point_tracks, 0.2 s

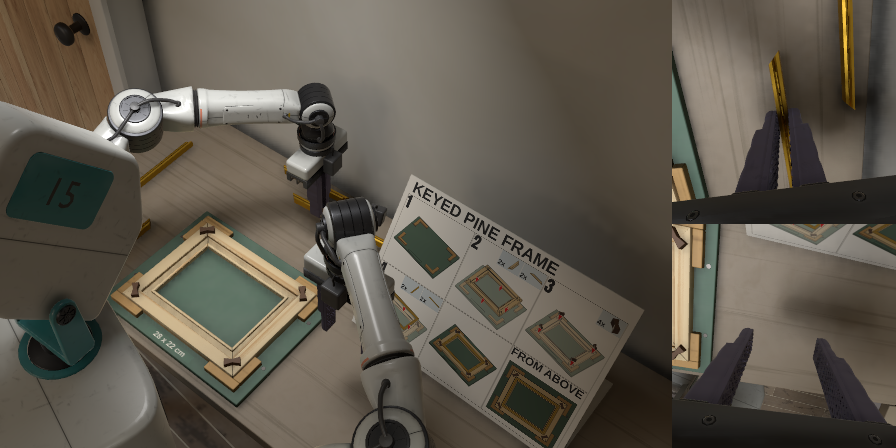R 19 169 1251, 1 66 75, 79 45 -41, 64. L -32 -33 1581, 1 66 75, 58 -62 53, 11. Base. Camera 2071, -1 -66 -75
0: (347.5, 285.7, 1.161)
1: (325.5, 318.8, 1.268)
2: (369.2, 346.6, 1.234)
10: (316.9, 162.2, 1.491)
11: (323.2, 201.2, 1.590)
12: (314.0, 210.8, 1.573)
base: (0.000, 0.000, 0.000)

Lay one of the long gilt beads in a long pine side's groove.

0: (347.0, 285.6, 1.161)
1: (325.2, 318.7, 1.268)
2: (368.8, 346.4, 1.234)
10: (295.3, 160.9, 1.458)
11: (301.5, 203.0, 1.553)
12: (295.1, 209.2, 1.542)
